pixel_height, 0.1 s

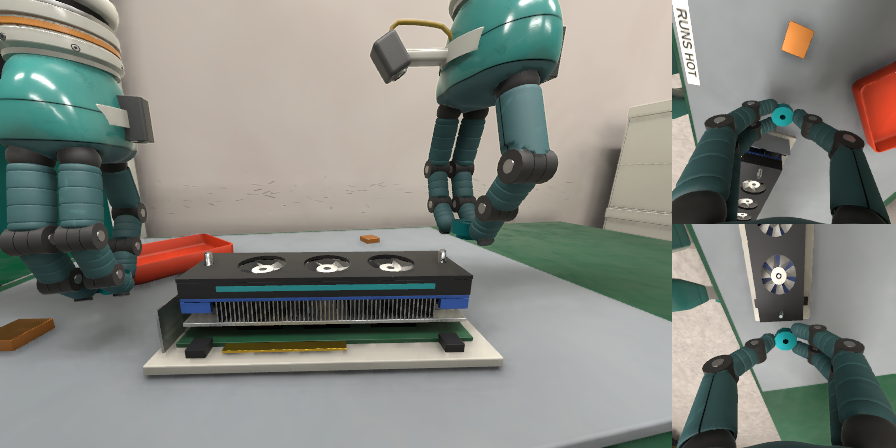R 109 36 191, 0 100 1, -3 -1 100, 16, tips 0 -17 145, 12 16 146, -12 16 146. L -183 78 184, 0 100 1, -31 -1 95, 15, tips 0 17 146, 12 -15 146, -12 -15 146. Base. Camera 141, 0 20 98, 100 0 0

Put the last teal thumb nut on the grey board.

R476222102500552500485t500506498i500494498m500494498 L097295042500526501485t500492497i500507498m500506498
